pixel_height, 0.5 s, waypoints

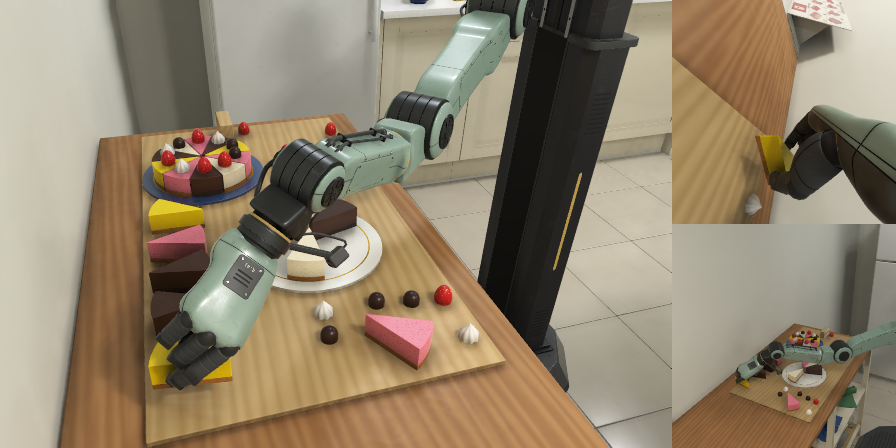R -175 503 478, -64 77 7, -11 0 -99, 20, tips 20 29 148, 20 84 149, 8 53 80, -13 50 71. Base. Camera 579, 1 55 84, 100 -1 0

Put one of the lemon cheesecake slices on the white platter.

R168273202500500500485t500504500i500497500m500500500r500500500 B500500500
